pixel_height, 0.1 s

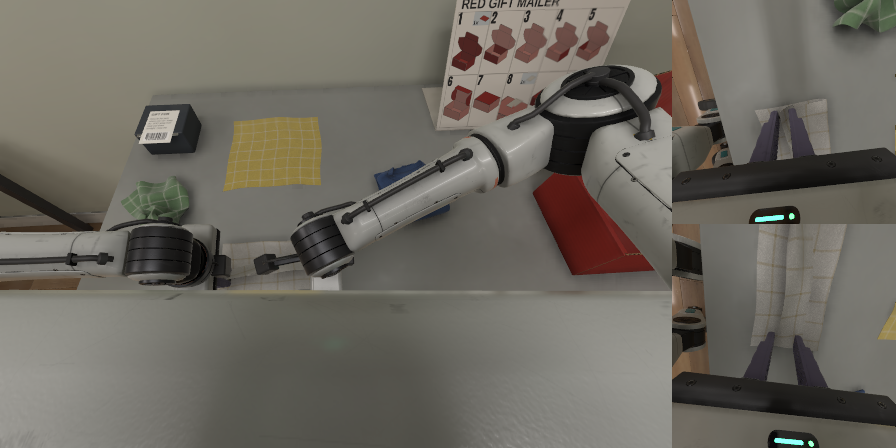R -19 544 193, -1 97 26, -5 -26 97, 32. L -233 545 166, -12 97 19, -6 -20 98, 17. Base. Head 0 62. Camera 566, 0 88 47, 100 0 0

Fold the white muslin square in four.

R326266021491500499500 L222279021494500500515 B500500500 E500500
